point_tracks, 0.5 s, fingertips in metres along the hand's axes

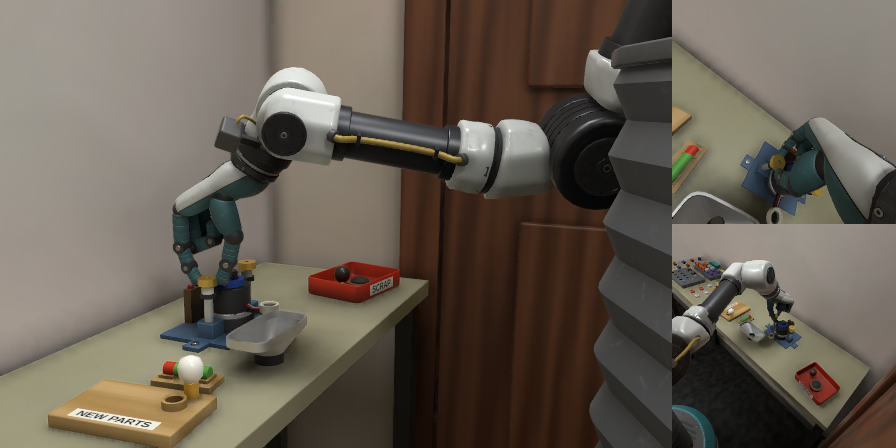R -149 58 797, -1 98 19, -92 -8 38, 7, tips 11 31 123, 18 62 125, 7 45 63, -10 43 56, -22 41 51. Base. Camera 284, 0 -98 -18
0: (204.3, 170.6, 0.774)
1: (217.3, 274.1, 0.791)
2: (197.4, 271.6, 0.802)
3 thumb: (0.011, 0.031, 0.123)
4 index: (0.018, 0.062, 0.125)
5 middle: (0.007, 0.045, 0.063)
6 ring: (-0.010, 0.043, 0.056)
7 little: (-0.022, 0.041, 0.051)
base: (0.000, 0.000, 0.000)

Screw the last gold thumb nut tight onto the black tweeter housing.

0: (204.8, 170.2, 0.774)
1: (214.9, 273.4, 0.792)
2: (200.9, 271.4, 0.801)
3 thumb: (0.023, 0.050, 0.117)
4 index: (0.019, 0.042, 0.117)
7 little: (-0.021, 0.041, 0.051)
